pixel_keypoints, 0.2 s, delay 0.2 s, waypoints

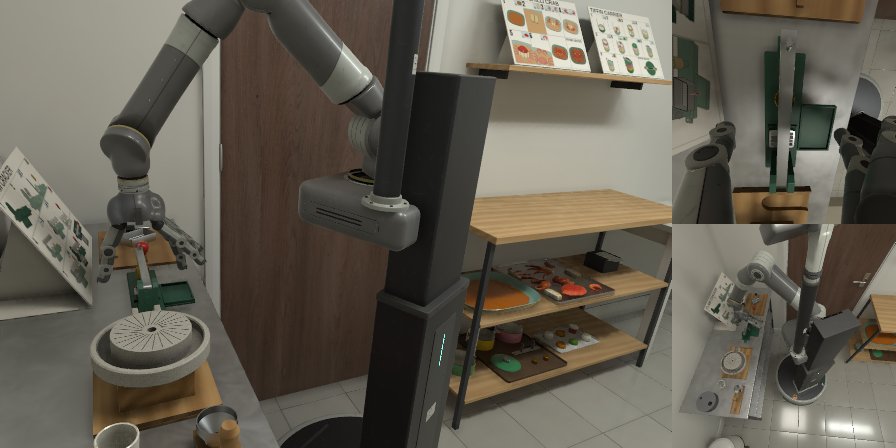R -425 92 1039, -4 93 37, 90 -12 41, 139, tips 0 -81 181, 30 123 158, 0 82 182, -30 119 161. Base. Camera 529, 8 -94 -32

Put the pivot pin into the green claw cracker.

R302484505265568503347550507t500497495i500501499m500500496r500505496 B500500500
